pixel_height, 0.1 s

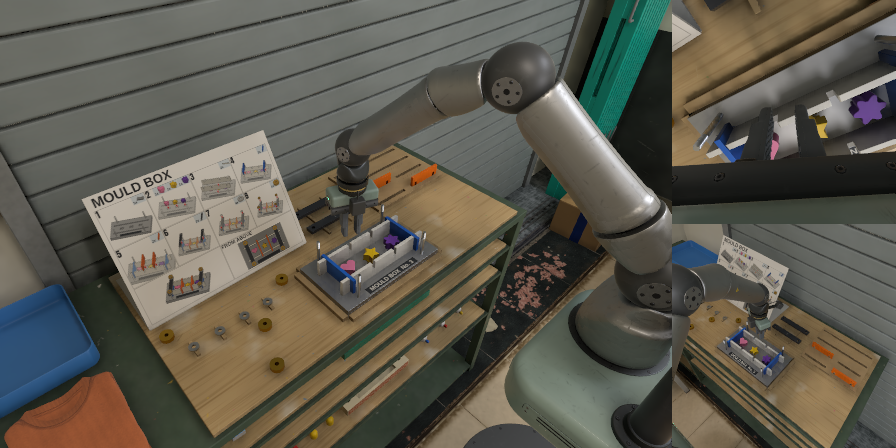R 35 707 822, -1 100 0, 94 0 33, 21. Camera 807, 0 64 77, 100 0 0

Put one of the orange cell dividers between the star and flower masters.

R356213099500531500500
